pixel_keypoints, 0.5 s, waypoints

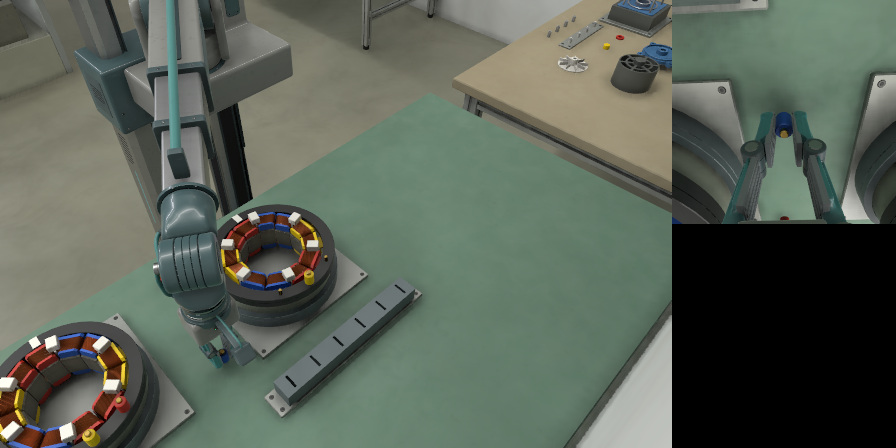R -182 205 816, 1 69 73, -73 50 -47, 15. Base. Camera 767, -1 -69 -73

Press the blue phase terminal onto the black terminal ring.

R403517442420591443409600453 B500499500
